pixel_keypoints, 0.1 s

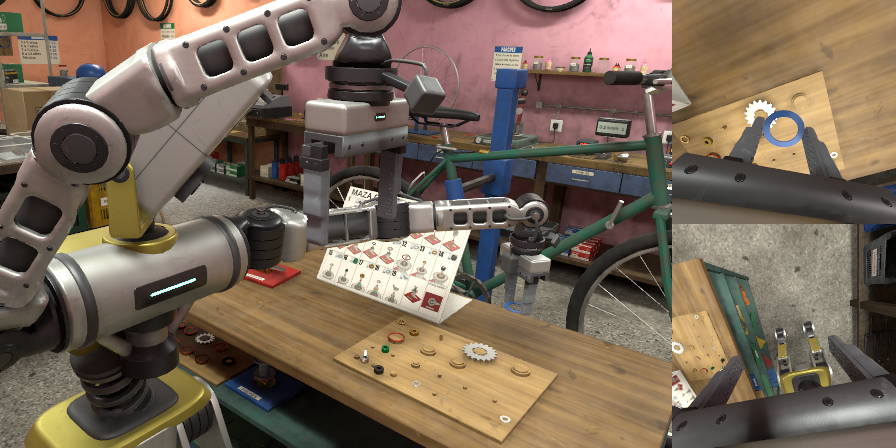R 20 -6 559, -3 95 31, -62 22 -75, 110. L 392 170 1162, -3 95 31, 29 31 -91, 50. Base. Camera 661, 3 -95 -31

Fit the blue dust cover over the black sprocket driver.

R523315500 L674514525676599530658583519
